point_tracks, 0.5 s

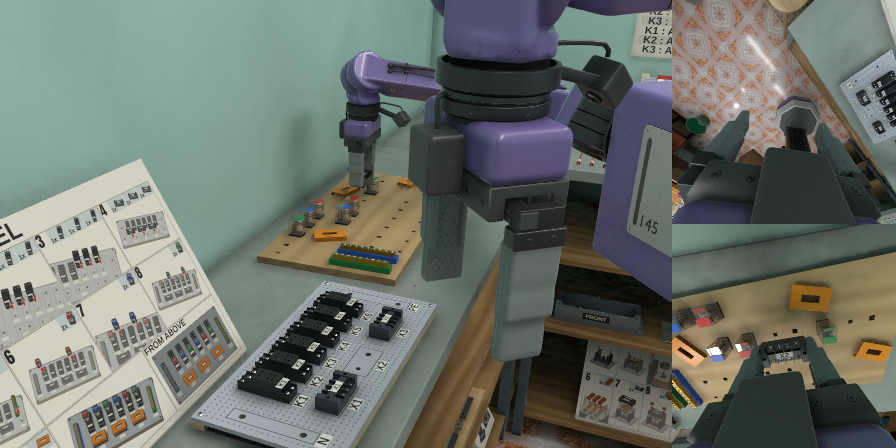R 54 -101 1450, -1 92 39, 35 -36 86, 59. L 91 47 452, -1 92 39, -28 -37 88, 94. Camera 549, 1 -92 -39
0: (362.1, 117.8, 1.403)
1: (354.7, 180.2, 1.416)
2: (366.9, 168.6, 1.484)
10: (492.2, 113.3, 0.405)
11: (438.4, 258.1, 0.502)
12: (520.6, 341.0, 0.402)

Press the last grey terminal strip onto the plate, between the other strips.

0: (362.1, 121.5, 1.282)
1: (354.8, 188.8, 1.298)
2: (366.8, 177.5, 1.358)
10: (492.4, 113.8, 0.405)
11: (438.4, 258.6, 0.502)
12: (520.8, 341.7, 0.401)
